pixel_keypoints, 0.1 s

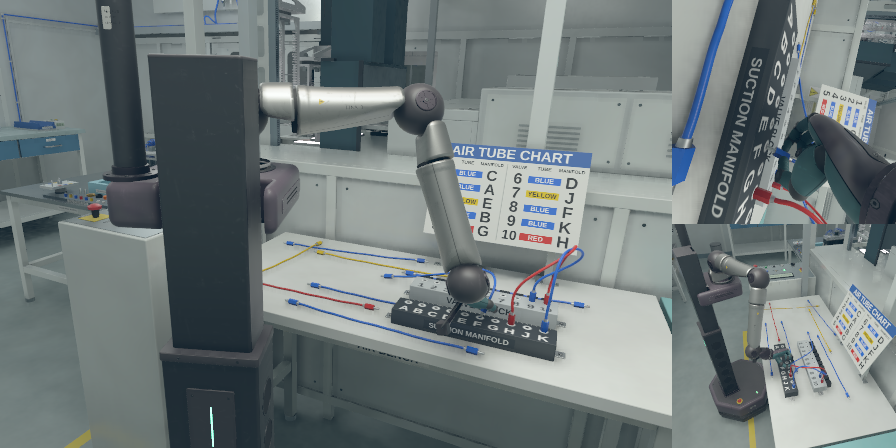R 351 189 1094, 75 46 48, -39 -27 88, 1, tips 16 34 107, 19 56 109, 6 45 62, -10 43 56, -22 42 51. Base. Camera 554, 2 -96 -29

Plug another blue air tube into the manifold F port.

R616588496649625499645621494t504522484i506476479m500499501r500500500l501500500 B500500500
